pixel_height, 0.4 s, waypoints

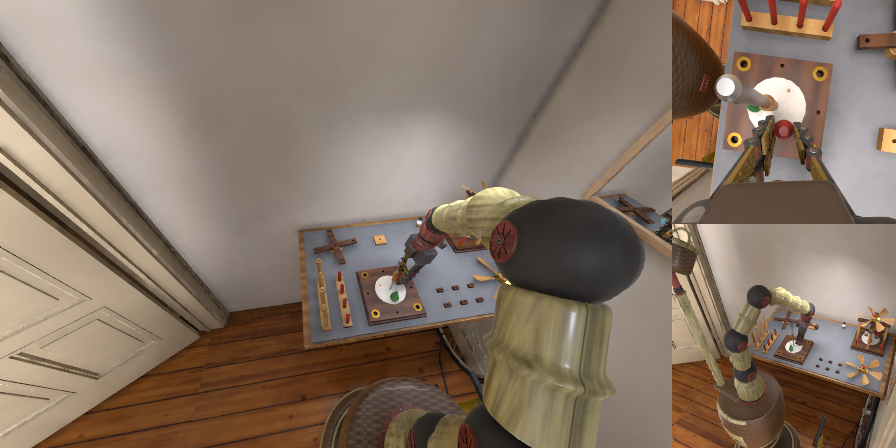R 239 724 432, -23 97 -7, -32 0 95, 29. Base. Camera 825, 0 72 69, 100 0 0

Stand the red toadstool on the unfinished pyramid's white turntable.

R399275097500500500471 B500500500
